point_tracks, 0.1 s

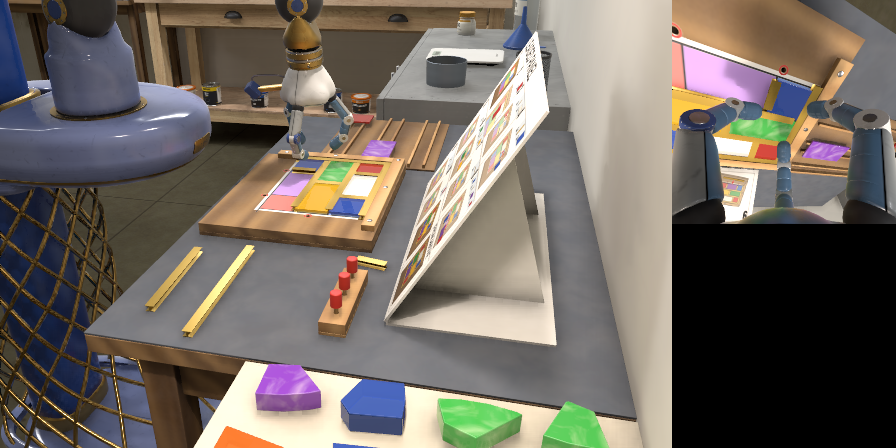R -40 -135 1112, 6 83 55, 40 -53 75, 57, tips 0 -35 138, 32 18 140, -32 18 140. Base. Camera 435, -2 -89 -45
0: (305.8, 80.4, 1.046)
1: (302.2, 155.7, 1.084)
2: (321.1, 136.6, 1.141)
3: (0.000, -0.035, 0.138)
4: (0.032, 0.018, 0.140)
5: (-0.032, 0.018, 0.140)
base: (0.000, 0.000, 0.000)

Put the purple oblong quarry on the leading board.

0: (322.8, 74.7, 1.071)
1: (308.9, 150.8, 1.100)
2: (347.1, 130.7, 1.164)
3: (0.000, -0.050, 0.146)
4: (0.043, 0.025, 0.146)
5: (-0.043, 0.025, 0.147)
